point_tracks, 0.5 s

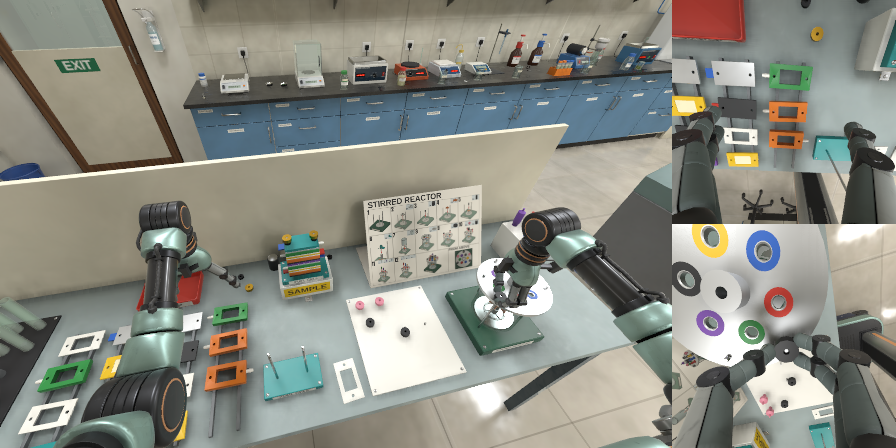R 418 178 700, -1 74 68, -2 68 -74, 17, tips 0 -17 144, 12 18 146, -12 17 146. L -332 164 699, 0 74 68, 98 -15 16, 126, tips 0 75 145, 12 -74 147, -12 -74 147. Base. Head -12 42. Camera 795, 0 -74 -67
0: (521.9, 263.0, 0.618)
1: (496.8, 287.0, 0.713)
2: (503.0, 299.7, 0.686)
3: (0.000, -0.017, 0.144)
4: (0.012, 0.018, 0.146)
5: (-0.012, 0.017, 0.146)
10: (186.9, 256.8, 0.618)
11: (234.0, 282.6, 0.711)
12: (173.3, 293.1, 0.688)
13: (0.000, 0.075, 0.145)
14: (0.012, -0.074, 0.147)
15: (-0.012, -0.074, 0.147)
base: (0.000, 0.000, 0.000)
head: (-0.216, 0.737)

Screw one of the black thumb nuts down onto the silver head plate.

0: (523.0, 263.3, 0.617)
1: (503.8, 291.9, 0.702)
2: (498.1, 295.5, 0.694)
3: (0.000, -0.010, 0.141)
4: (0.012, 0.009, 0.143)
5: (-0.012, 0.011, 0.144)
10: (186.8, 256.8, 0.618)
11: (233.9, 282.5, 0.711)
12: (173.3, 293.1, 0.688)
